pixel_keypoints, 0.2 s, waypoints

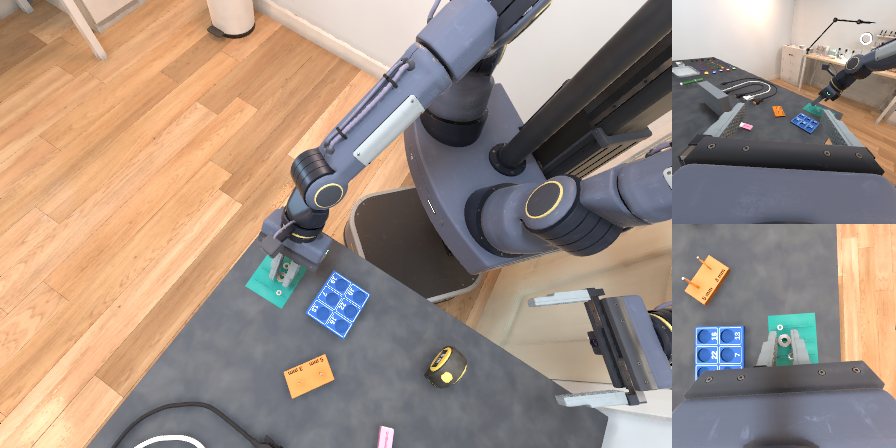R -101 95 618, -34 72 61, -87 -49 9, 18. L 287 164 439, -99 10 0, -10 -93 36, 110. Camera 1444, 11 -38 -92

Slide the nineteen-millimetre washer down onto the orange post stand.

R471533442462609450445597447 L806670500700610500732767500
